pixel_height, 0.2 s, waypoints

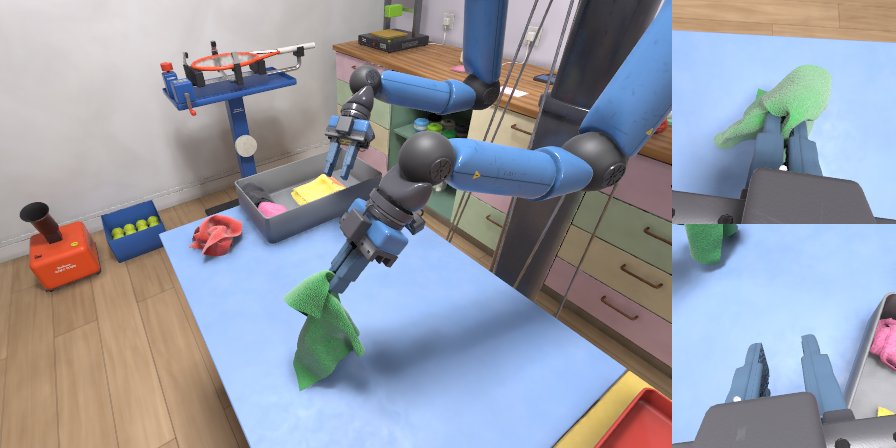R -11 417 724, -32 67 -67, -90 0 43, 29. L -13 415 389, -57 78 -26, -41 0 91, 8. Base. Camera 607, -2 62 79, 100 3 0

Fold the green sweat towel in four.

R337173189497494501500 L339264223498504505496 B500500500
